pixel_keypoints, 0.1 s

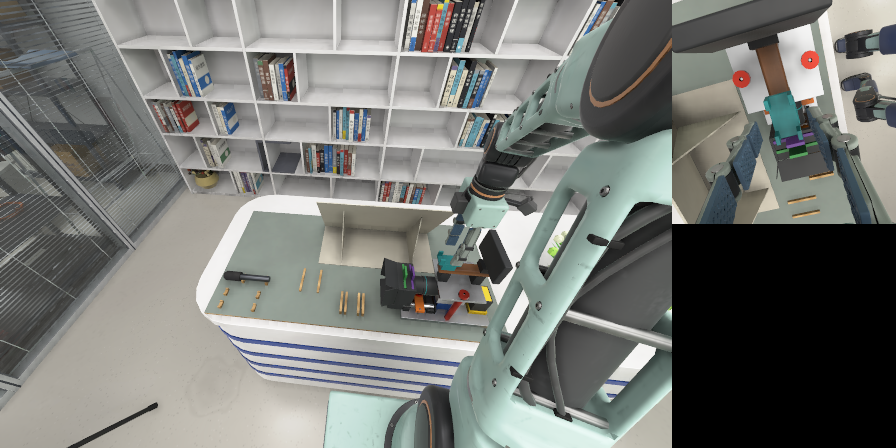R 296 61 632, 0 70 72, -10 71 -69, 53. Base. Camera 786, 0 -70 -72

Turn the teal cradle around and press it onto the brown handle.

R633491522 B500500500
